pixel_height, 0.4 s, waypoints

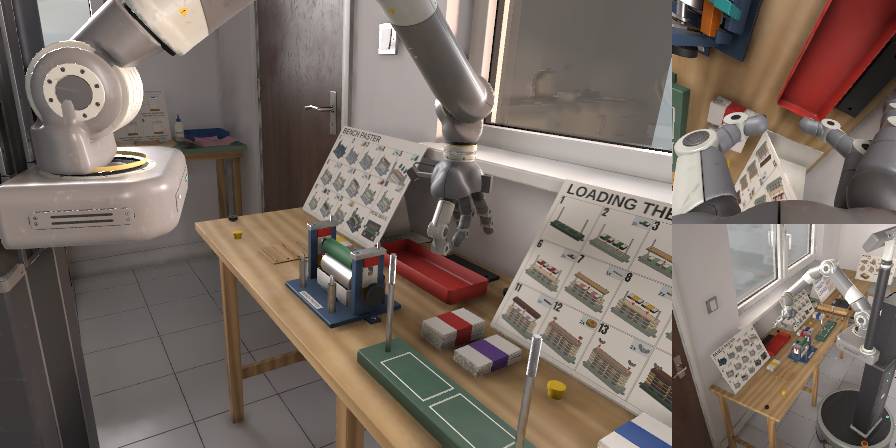R 232 344 881, 0 100 -2, 59 1 81, 38, tips 0 -32 158, 30 124 157, 0 29 160, -30 124 157. Base. Camera 463, 0 32 95, 100 -2 0

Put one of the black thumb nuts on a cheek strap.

R467249107504447496501t500500500i500500501m500500500r500500500 B500500500
